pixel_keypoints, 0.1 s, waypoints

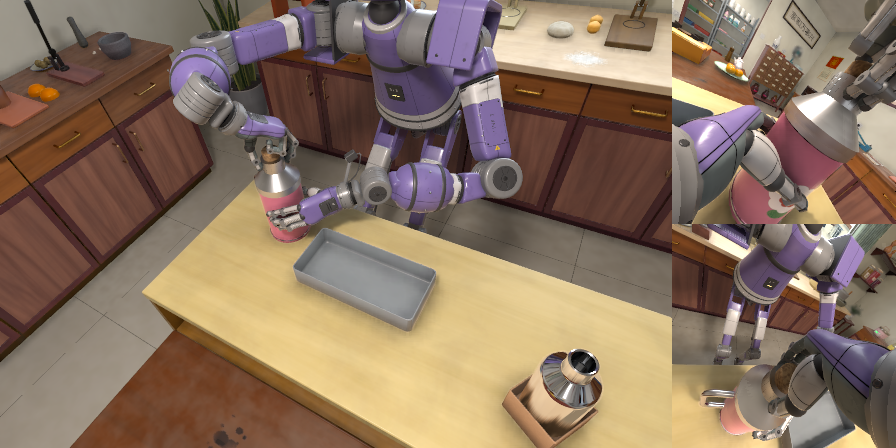R -138 -143 915, 10 67 74, 90 -38 23, 47, tips 14 12 124, 25 74 125, 6 75 125, -10 43 56. L -121 -52 1004, -77 -8 63, 54 -61 58, 95, tips 15 10 124, 21 -101 125, 4 -99 126, -12 -98 122. Base. Camera 786, -10 -67 -73

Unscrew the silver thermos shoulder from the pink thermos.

R425332500420407507454399493t501496499i500507500m500507500r500499504 L487469501462450497437486505t497455501i500530503m500510500r500500500 B500500500
